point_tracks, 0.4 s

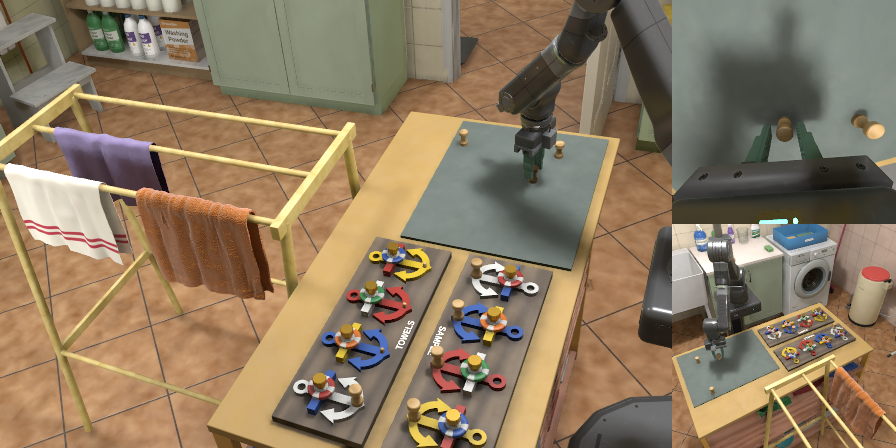R 464 -130 1745, 12 76 63, 63 -55 54, 35. Base. Camera 1109, -12 -76 -64
0: (534.9, 124.5, 1.669)
1: (526.5, 173.8, 1.730)
2: (538.0, 161.8, 1.760)
base: (0.000, 0.000, 0.000)

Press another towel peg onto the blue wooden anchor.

0: (534.4, 132.3, 1.682)
1: (526.0, 181.0, 1.743)
2: (537.4, 168.9, 1.774)
